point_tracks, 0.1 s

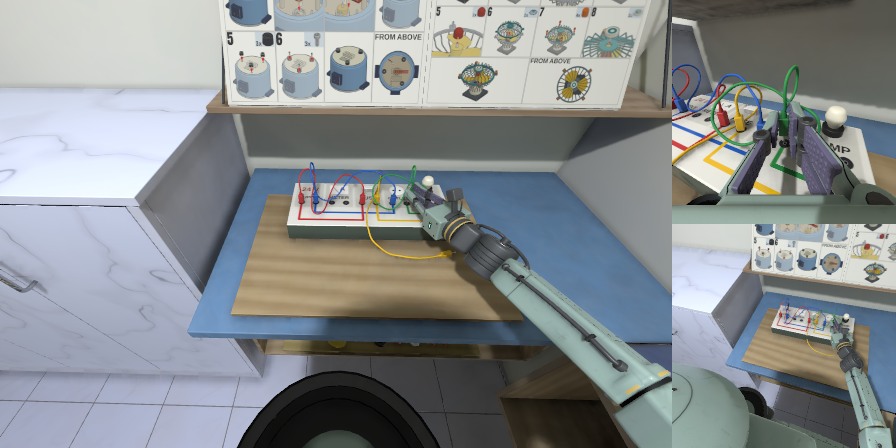R 200 -78 677, -38 -58 73, 93 -27 27, 12. Base. Camera 1347, 0 -70 -72
0: (444.4, 219.1, 0.590)
1: (407.6, 194.2, 0.673)
2: (418.0, 191.3, 0.681)
base: (0.000, 0.000, 0.000)

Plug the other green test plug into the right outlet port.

0: (443.7, 218.7, 0.592)
1: (409.0, 193.8, 0.677)
2: (415.6, 191.9, 0.683)
